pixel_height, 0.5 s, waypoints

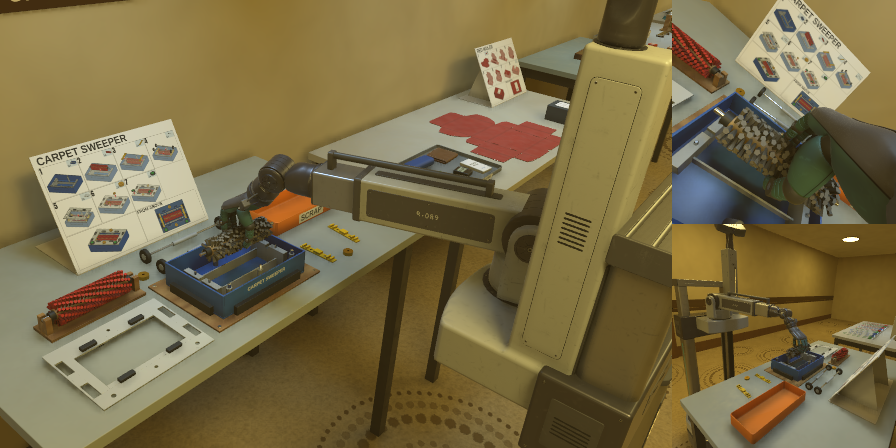R -180 792 1364, -1 100 -1, -78 0 62, 51, tips 16 13 123, 21 79 123, 4 79 123, -13 79 119, -28 75 107. Base. Camera 912, 4 48 88, 100 -8 0

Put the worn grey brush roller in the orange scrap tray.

R252216123500499499485t498522495i500486499m500493499r500499500l500499500 B500500500
